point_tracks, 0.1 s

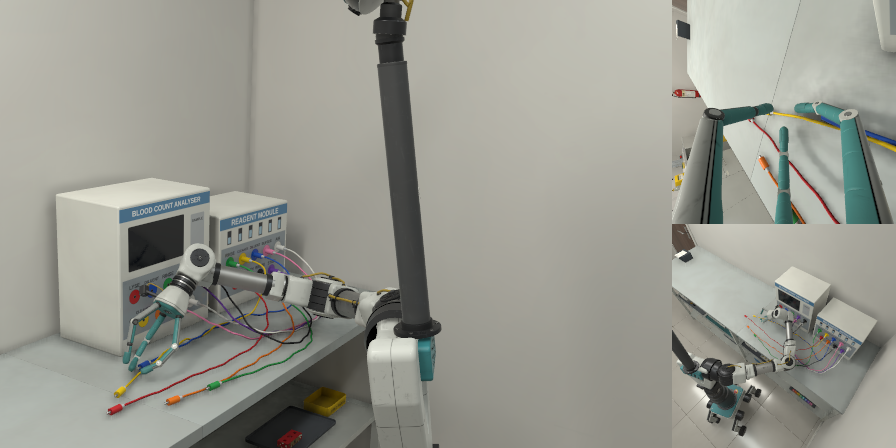R -461 323 1660, -41 79 -46, 48 61 63, 38, tips 0 -25 199, 22 13 200, -22 12 199. Base. Camera 1660, 6 -97 -23
0: (161.0, 319.4, 1.715)
1: (125.6, 357.9, 1.642)
2: (142.1, 370.2, 1.678)
3: (0.000, -0.025, 0.199)
4: (0.022, 0.013, 0.200)
5: (-0.022, 0.012, 0.199)
base: (0.000, 0.000, 0.000)

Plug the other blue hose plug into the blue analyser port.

0: (161.0, 323.5, 1.717)
1: (125.6, 362.0, 1.644)
2: (142.0, 374.2, 1.680)
3: (0.000, -0.026, 0.199)
